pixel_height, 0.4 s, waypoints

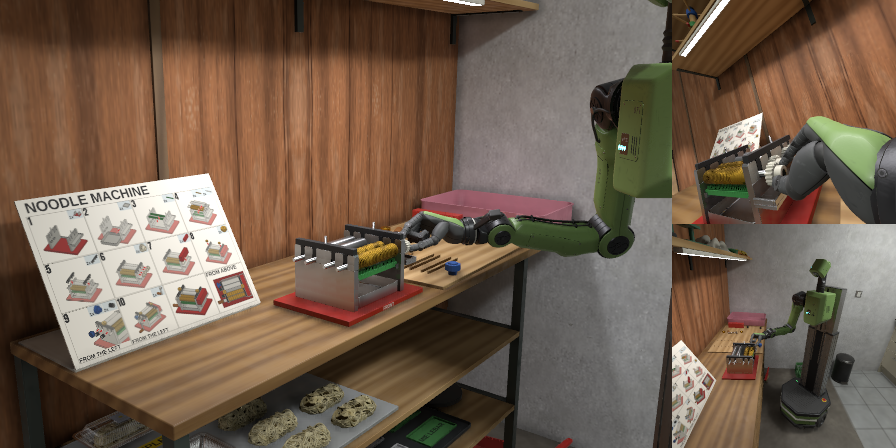R 161 361 1418, -72 41 -56, -69 -48 54, 6, tips 16 32 124, 16 61 126, 7 45 63, -10 43 55. Base. Camera 469, 0 22 98, 100 0 0

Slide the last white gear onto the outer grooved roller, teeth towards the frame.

R406243108502500502494t501515495i503483494m500500500r500500500 B500500500
